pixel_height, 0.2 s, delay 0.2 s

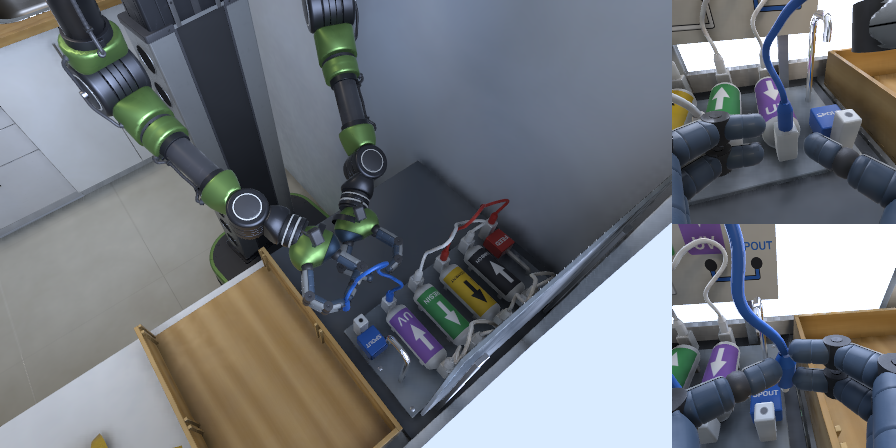R -8 652 270, 50 27 -82, -84 -7 -53, 5, tips 0 -10 126, 12 12 130, -12 12 131. L 57 715 353, 40 25 -88, -92 12 -38, 26, tips 0 22 130, 12 -21 131, -12 -21 131. Base. Camera 808, -3 83 55, 100 4 0

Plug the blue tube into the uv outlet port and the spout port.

R359307126498499499495t500509495i500490494m500488493 L405249107499504503501t500501500i500500500m500500500 B500500500
